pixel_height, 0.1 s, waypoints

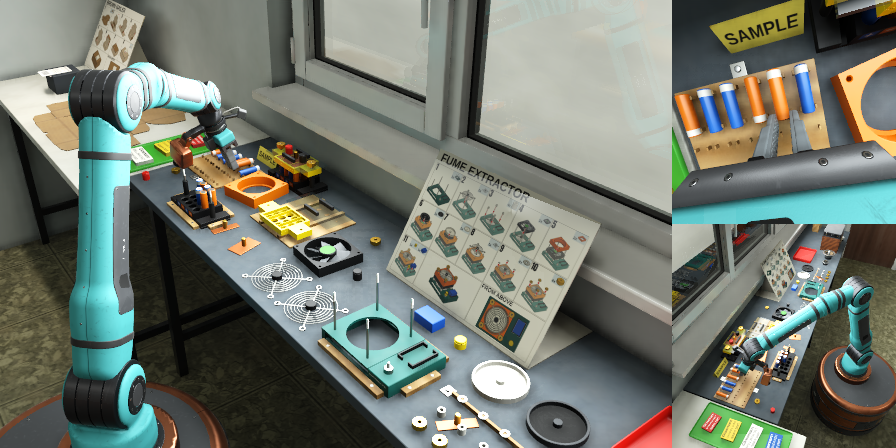R -321 857 1875, 25 95 18, 57 0 -82, 17. Base. Camera 894, -1 49 87, 100 2 0

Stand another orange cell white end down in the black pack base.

R225149082500559500483 B500500500
